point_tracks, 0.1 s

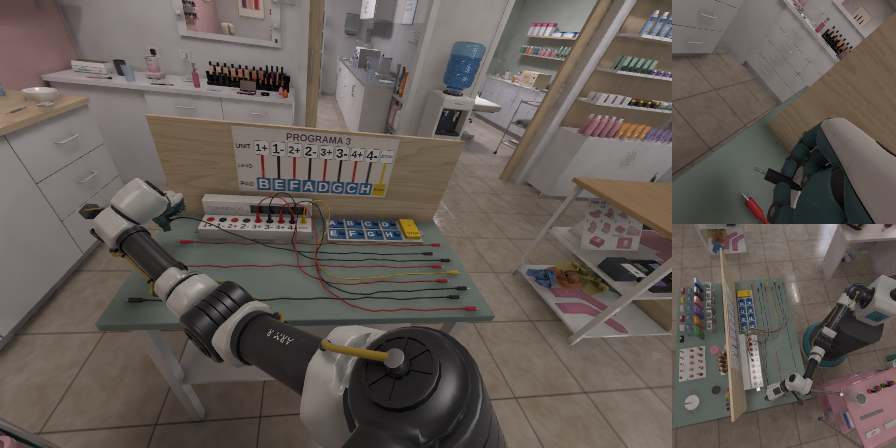R -466 -2 721, -13 62 77, -35 -76 55, 0, tips 18 36 106, 19 56 108, 7 44 62, -10 41 57, -22 41 51. Base. Head -62 34. Camera 574, 11 -79 -61
0: (150.7, 191.7, 0.629)
1: (169.0, 225.0, 0.716)
2: (169.0, 219.7, 0.727)
3: (0.018, 0.036, 0.106)
4: (0.019, 0.056, 0.108)
5: (0.007, 0.044, 0.062)
6: (-0.010, 0.041, 0.057)
7: (-0.022, 0.041, 0.051)
base: (0.000, 0.000, 0.000)
head: (-1.090, 0.593)

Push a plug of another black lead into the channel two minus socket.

0: (155.4, 188.2, 0.625)
1: (183.3, 217.2, 0.724)
2: (181.6, 212.2, 0.733)
3: (0.019, 0.048, 0.099)
4: (0.022, 0.042, 0.099)
5: (0.007, 0.046, 0.062)
6: (-0.010, 0.041, 0.056)
7: (-0.021, 0.041, 0.051)
